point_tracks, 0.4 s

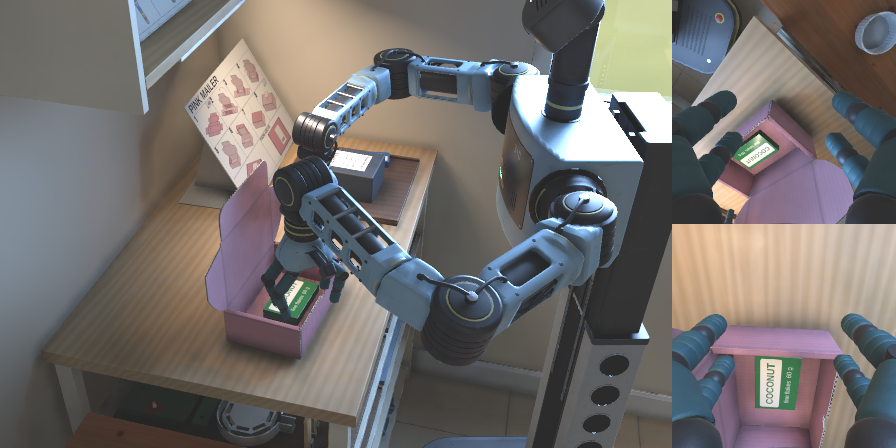R -39 -7 1631, 0 76 65, 96 18 -22, 84, tips 19 -50 131, 19 50 131, -19 50 131, -19 -50 131. L -49 120 1265, -1 81 59, -89 27 -37, 69, tips 19 43 129, 19 -43 129, -19 -43 129, -19 43 129. Base. Camera 1062, 1 -82 -58
0: (315.0, 173.6, 1.553)
1: (292.5, 215.2, 1.643)
2: (340.2, 224.1, 1.620)
3: (0.019, -0.050, 0.131)
4: (0.019, 0.050, 0.131)
5: (-0.019, 0.050, 0.131)
6: (-0.019, -0.050, 0.131)
10: (303.2, 237.6, 1.195)
11: (279.4, 305.2, 1.249)
12: (329.2, 288.5, 1.282)
13: (0.019, 0.043, 0.129)
14: (0.019, -0.043, 0.129)
15: (-0.019, -0.043, 0.129)
16: (-0.019, 0.043, 0.129)
base: (0.000, 0.000, 0.000)

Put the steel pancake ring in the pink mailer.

0: (333.5, 143.2, 1.657)
1: (310.4, 187.0, 1.738)
2: (356.4, 193.1, 1.720)
5: (-0.019, 0.051, 0.131)
10: (303.3, 237.4, 1.195)
11: (279.4, 305.0, 1.249)
12: (329.2, 288.4, 1.283)
16: (-0.019, 0.044, 0.129)
